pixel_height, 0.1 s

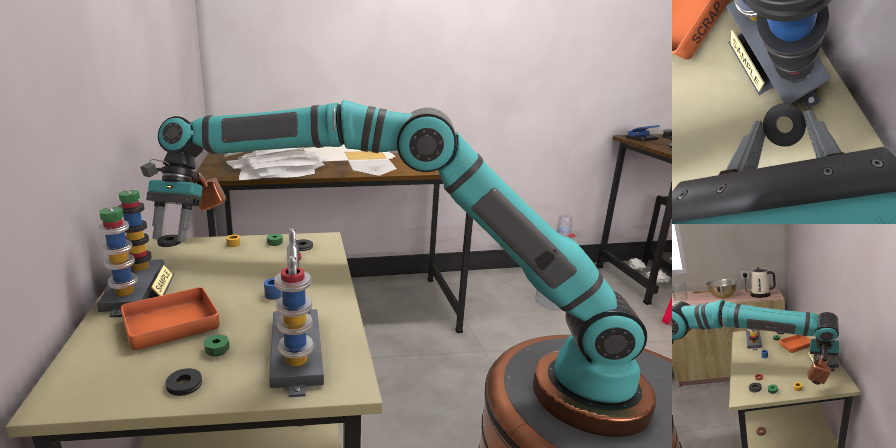R -377 424 1057, -11 90 -43, -97 0 24, 51. Camera 489, 0 35 94, 100 1 0

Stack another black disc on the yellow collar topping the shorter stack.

R176217118500496500490
